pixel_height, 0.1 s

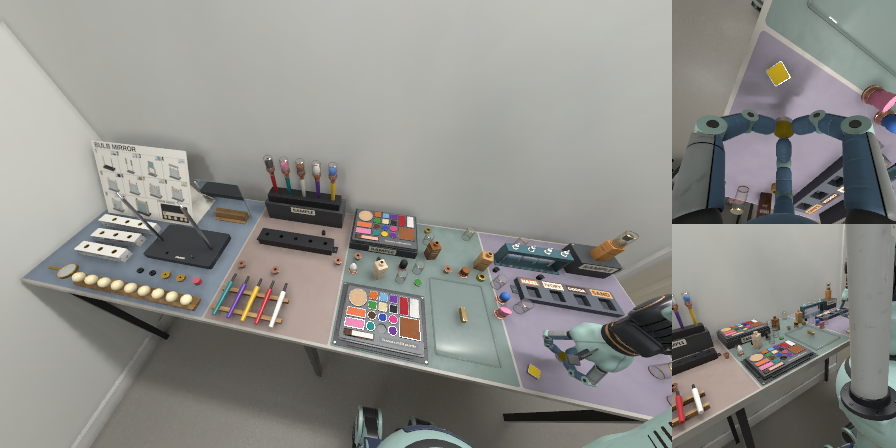R 570 643 122, 0 100 0, 20 0 98, 20, tips 0 -18 133, 15 9 132, -15 9 132. Base. Camera 713, 0 75 66, 100 0 0

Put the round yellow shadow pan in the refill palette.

R537347069500500501485t500502499i496498498m504498498 B500500500
